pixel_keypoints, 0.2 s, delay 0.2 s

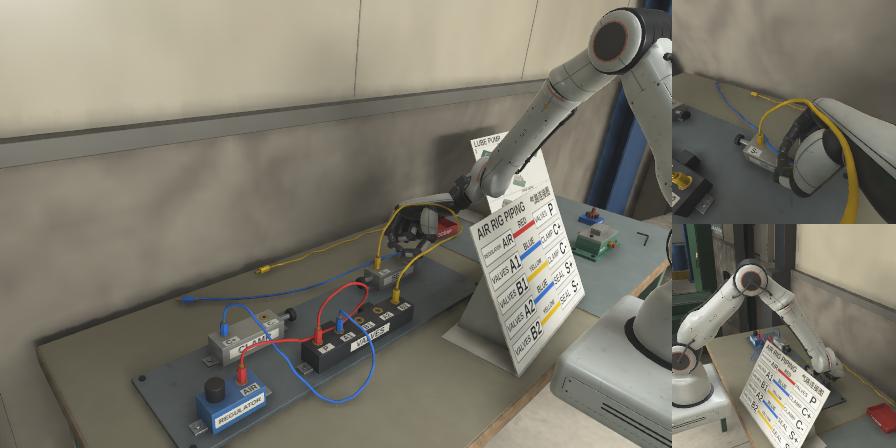R 156 78 1185, -39 92 -2, -76 -31 57, 0, tips 24 51 155, 28 68 155, 9 65 87, -14 62 78, -32 60 71. Base. Camera 627, 5 -91 -42

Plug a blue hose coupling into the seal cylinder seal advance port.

R582477514t502513494i502492495m500499501r500500501l501499501 B500500500
